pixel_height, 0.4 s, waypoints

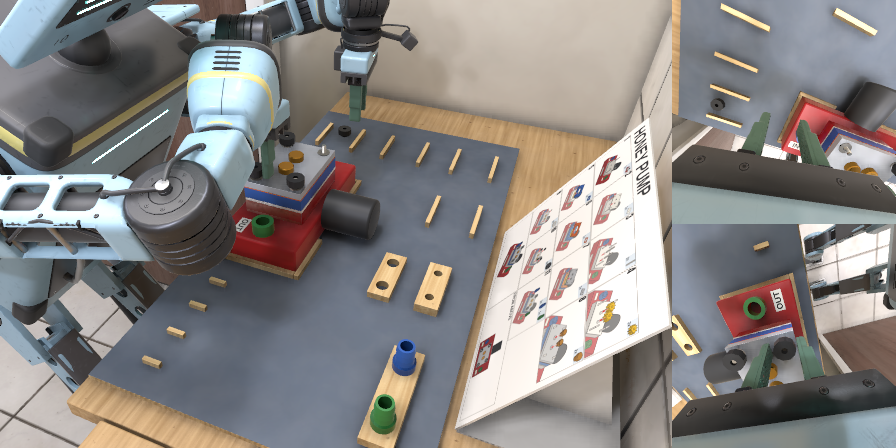R -125 483 757, 0 100 0, -91 0 42, 35. L 47 471 946, 0 100 0, -23 0 -97, 39. Base. Camera 626, 1 62 78, 100 -1 0

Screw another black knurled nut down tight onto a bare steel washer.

R255166143500502500487 L357108155 B500500500
